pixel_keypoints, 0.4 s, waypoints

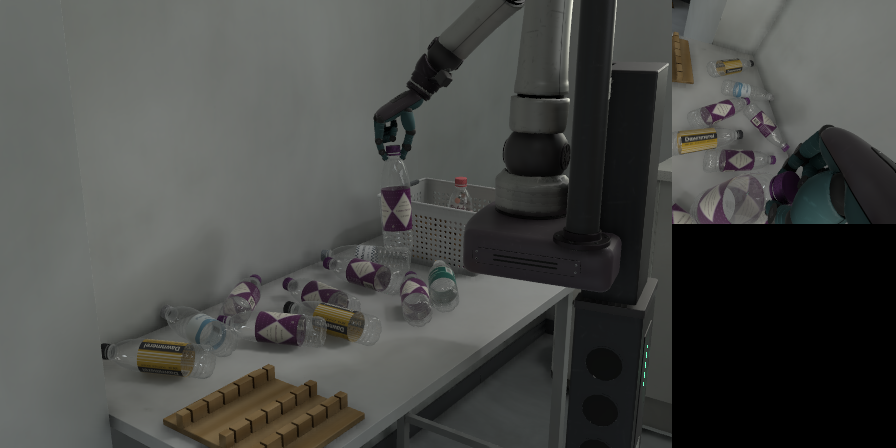R 122 -150 1697, 2 95 30, -99 5 -10, 11, tips 15 28 124, 16 63 125, 7 44 69, -10 41 61, -21 40 55. Base. Camera 1453, -2 -96 -29

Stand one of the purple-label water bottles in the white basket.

R577241556581321555572321559t500503500i501496499m500500500r499500500l501500500
